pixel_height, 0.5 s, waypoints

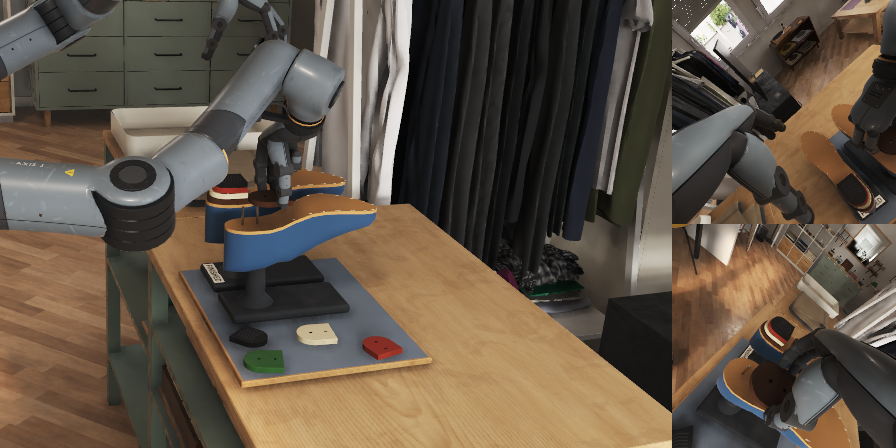R -59 510 1469, 1 100 -1, -36 2 93, 54, tips 16 10 124, 27 81 125, 6 81 125, -13 41 58. L -127 327 1615, 0 100 0, -97 0 -26, 96, tips 17 13 122, 29 -106 123, 6 -107 125, -18 -107 121. Camera 729, 3 36 93, 100 -7 0

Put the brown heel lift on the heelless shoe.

R252192213500502500485t501506500i500496500m500498500r500500500 L243051403500500500500
